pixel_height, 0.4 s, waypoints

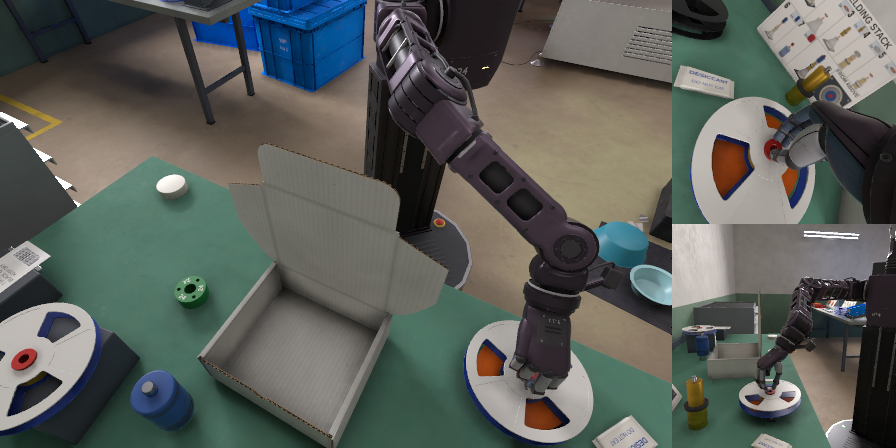R 279 547 198, 0 100 0, -20 0 -98, 11, tips 13 28 105, 20 51 106, 5 51 105, -8 34 55, -18 34 49. Base. Camera 617, -1 74 67, 100 1 0

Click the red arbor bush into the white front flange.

R539355101500500500550t500474500i500525500m500526500r500499501l501500501 B500500500
